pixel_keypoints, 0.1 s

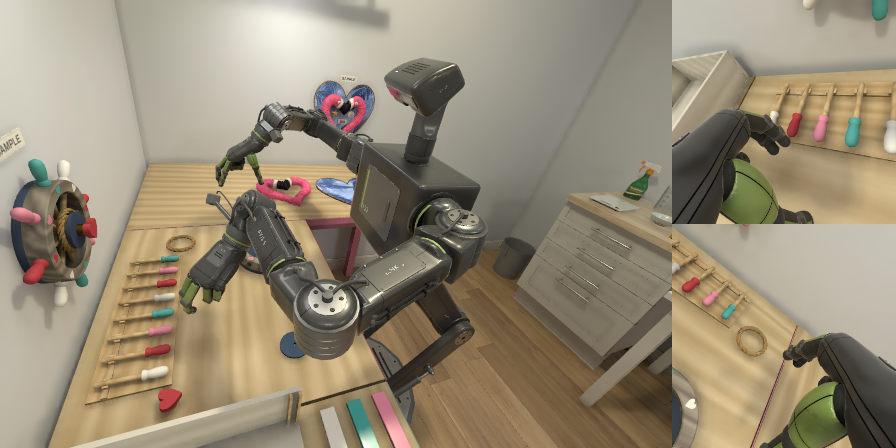R -290 -130 917, -15 84 52, -93 6 -36, 96, tips 15 -12 123, 23 106 124, 6 106 125, -10 40 66, -21 39 60. L -284 153 656, -29 76 58, 48 -41 78, 68, tips 15 -5 124, 24 -89 125, 6 -89 126, -10 -40 66, -21 -39 59. Base. Camera 609, 15 -84 -52

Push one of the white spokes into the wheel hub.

R404378500t500500500i500500500m500500500r500500501l500500500 L359564439367605441342648434t500500500i500500500m500500500r500500500l500500500
